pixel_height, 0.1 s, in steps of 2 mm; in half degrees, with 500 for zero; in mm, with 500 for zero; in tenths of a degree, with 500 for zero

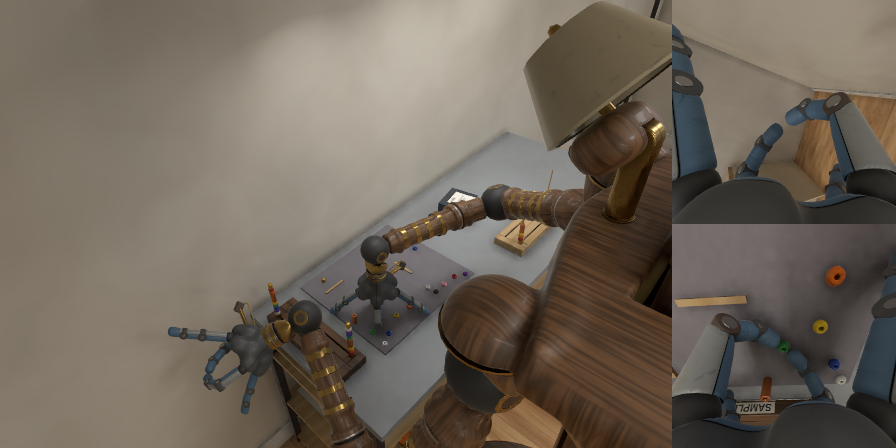R 21 1175 968, 0 100 0, -9 0 -100, 23, tips 0 -21 163, 146 0 158, 0 21 163, -146 0 158. L -411 958 636, -89 36 -26, -16 28 95, 12, tips 0 16 163, 144 0 159, 0 -16 163, -143 0 160. Base. Camera 2023, -6 63 77, 100 10 0

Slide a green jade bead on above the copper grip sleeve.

R378313424500500500490t500505500i500500500m500495500r500500501 L205375533500500500500t500500500i502500498m500500499r496500496 B500500500
